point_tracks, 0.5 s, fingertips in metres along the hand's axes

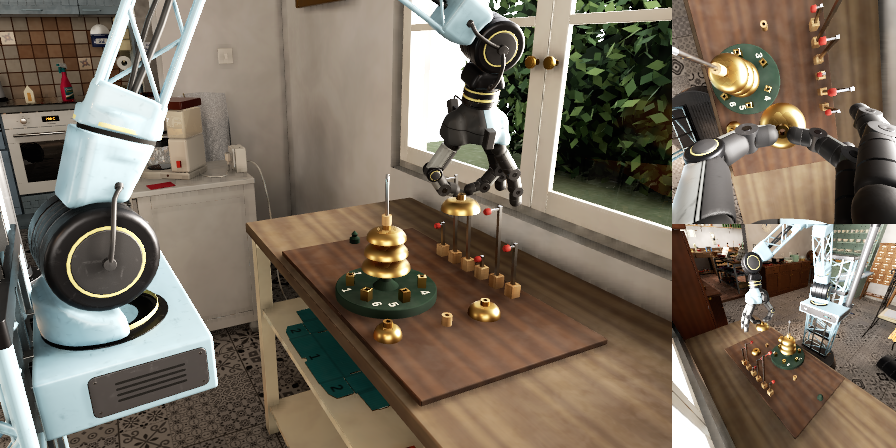R 238 -59 974, -3 83 56, 98 -9 18, 10, tips 0 -19 158, 30 94 177, 0 14 160, -30 95 176. Base. Camera 529, -2 -94 -33
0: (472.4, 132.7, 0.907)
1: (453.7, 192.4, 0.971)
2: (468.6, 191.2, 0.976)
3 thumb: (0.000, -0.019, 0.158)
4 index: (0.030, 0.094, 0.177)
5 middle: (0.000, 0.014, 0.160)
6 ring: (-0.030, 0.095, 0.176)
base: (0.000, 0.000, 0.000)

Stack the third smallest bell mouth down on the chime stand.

0: (428.4, 94.2, 0.939)
1: (414.9, 154.1, 1.004)
2: (424.6, 153.6, 1.008)
3 thumb: (0.000, -0.011, 0.153)
5 middle: (0.000, 0.000, 0.152)
6 ring: (-0.030, 0.096, 0.176)
